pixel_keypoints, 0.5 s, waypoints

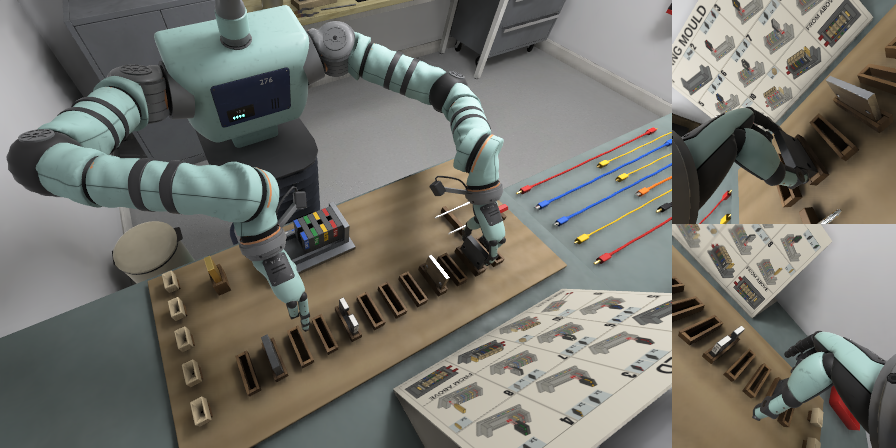R -68 127 539, 0 58 82, 46 73 -51, 53, tips 12 -5 104, 12 83 105, 5 36 62. L 291 52 681, 1 59 81, -46 -71 53, 35, tips 12 -7 104, 12 -72 106, 5 -37 54. Camera 646, -1 -59 -81

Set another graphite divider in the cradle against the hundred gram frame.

R449610486449624491468688484t500499500m500500500 L672449416639500424654523433t501483498i501517498m500499499
